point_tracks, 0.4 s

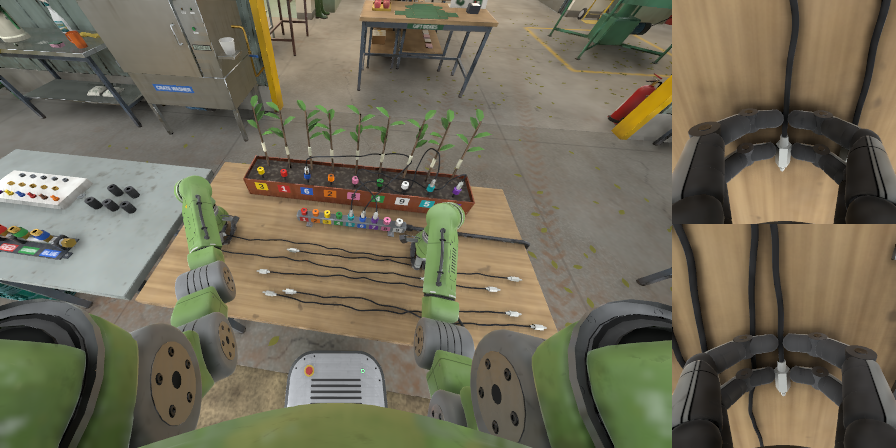R 289 126 799, 0 57 82, 12 -82 56, 4, tips 18 -12 130, 18 7 130, -18 13 130, -18 -17 130. L -414 47 855, -1 57 82, -15 81 -56, 3, tips 18 11 130, 18 -9 130, -18 -15 130, -18 15 130. Base. Head 0 55. Camera 1523, 0 -58 -82
0: (427.5, 241.5, 0.700)
1: (416.4, 261.4, 0.792)
2: (415.9, 255.4, 0.806)
3: (0.018, -0.012, 0.130)
4: (0.018, 0.007, 0.130)
5: (-0.018, 0.013, 0.130)
6: (-0.018, -0.017, 0.130)
10: (212.6, 216.8, 0.756)
11: (225.2, 238.0, 0.848)
12: (227.8, 232.8, 0.861)
13: (0.018, 0.011, 0.130)
14: (0.018, -0.009, 0.130)
15: (-0.018, -0.015, 0.130)
16: (-0.018, 0.015, 0.130)
base: (0.000, 0.000, 0.000)
head: (0.001, 0.958)

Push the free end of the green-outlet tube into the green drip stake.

0: (426.8, 242.6, 0.705)
1: (415.8, 261.8, 0.798)
2: (415.3, 256.7, 0.810)
3: (0.018, -0.013, 0.130)
4: (0.018, 0.001, 0.131)
5: (-0.018, 0.014, 0.131)
6: (-0.018, -0.018, 0.131)
10: (213.6, 218.0, 0.761)
11: (226.3, 238.7, 0.854)
12: (228.5, 234.3, 0.865)
13: (0.018, 0.006, 0.129)
14: (0.018, -0.001, 0.129)
15: (-0.018, -0.012, 0.129)
16: (-0.018, 0.011, 0.129)
